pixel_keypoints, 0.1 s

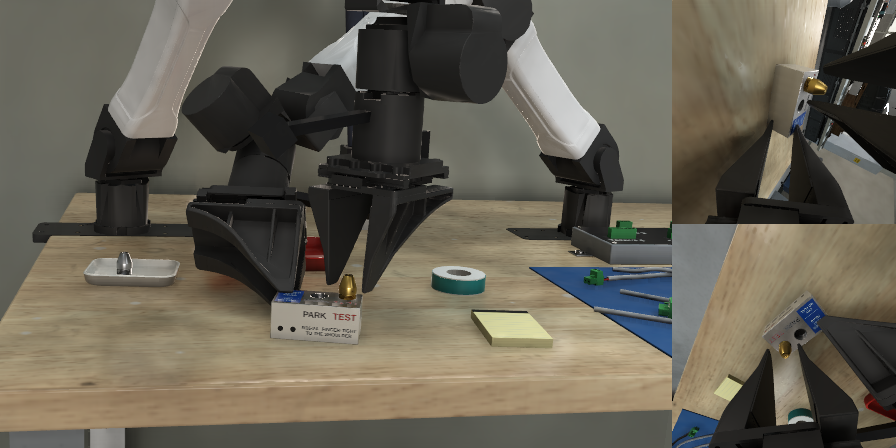R 11 40 694, -5 98 19, -82 -15 54, 31. L -40 57 719, -8 68 -72, -2 -73 -69, 25. Camera 226, 5 -98 -20

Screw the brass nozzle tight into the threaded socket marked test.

R519358506537588509483571504 L467459500450577502453625498
